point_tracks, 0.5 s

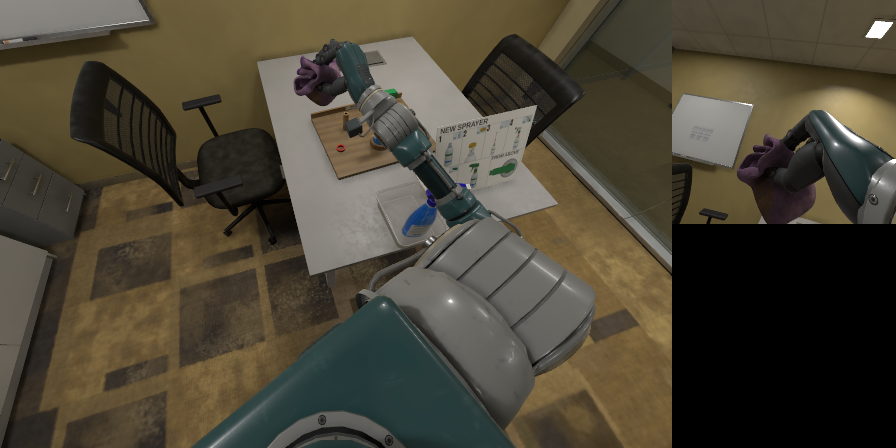R -41 -342 515, -75 -37 55, -4 -80 -59, 19, tips 20 16 124, 22 50 125, 6 50 127, -13 48 122, -28 87 110. Base. Head -37 62. Camera 853, 0 -47 -88
0: (360.7, 65.8, 0.449)
1: (316.8, 76.0, 0.527)
2: (315.3, 54.6, 0.504)
3: (0.020, 0.016, 0.124)
4: (0.022, 0.050, 0.125)
5: (0.006, 0.050, 0.127)
6: (-0.013, 0.048, 0.122)
7: (-0.028, 0.087, 0.110)
base: (0.000, 0.000, 0.000)
head: (-0.645, 1.082)

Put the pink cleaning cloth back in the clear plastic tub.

0: (404.6, 62.7, 0.446)
1: (369.0, 80.1, 0.551)
2: (372.1, 68.7, 0.544)
3: (0.019, 0.051, 0.114)
4: (0.018, 0.028, 0.115)
5: (0.005, 0.037, 0.120)
6: (-0.012, 0.047, 0.122)
7: (-0.027, 0.088, 0.110)
head: (-0.643, 1.082)
